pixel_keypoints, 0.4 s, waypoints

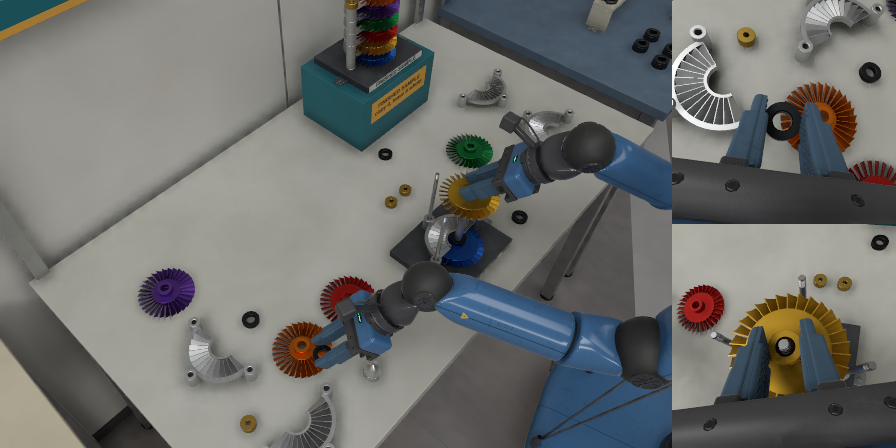R 247 -69 1069, -65 22 73, 40 -72 57, 29. L -20 211 977, -70 53 48, -16 -77 62, 30. Base. Camera 1004, -1 -62 -78

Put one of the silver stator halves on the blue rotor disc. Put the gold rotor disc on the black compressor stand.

R681456556625485560628475544 L539639500486679490488695510 B500500500
